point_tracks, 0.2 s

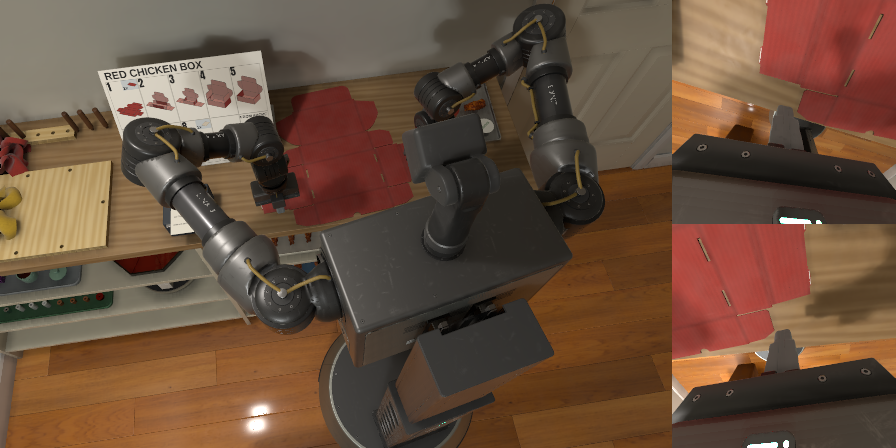R 233 -141 1336, 3 45 89, 97 -24 9, 0. L -146 -42 1317, 3 45 89, 97 -24 9, 0. Base. Camera 1226, -3 -44 -90
0: (428.5, 143.6, 1.229)
1: (418.8, 171.0, 1.335)
2: (426.0, 169.3, 1.337)
10: (272.9, 183.1, 1.210)
11: (283.0, 206.0, 1.318)
12: (275.5, 207.7, 1.316)
base: (0.000, 0.000, 0.000)

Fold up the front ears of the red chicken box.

0: (423.0, 151.5, 1.254)
1: (413.8, 177.7, 1.361)
2: (420.8, 176.0, 1.363)
10: (274.8, 187.1, 1.226)
11: (284.5, 209.2, 1.334)
12: (277.1, 211.0, 1.332)
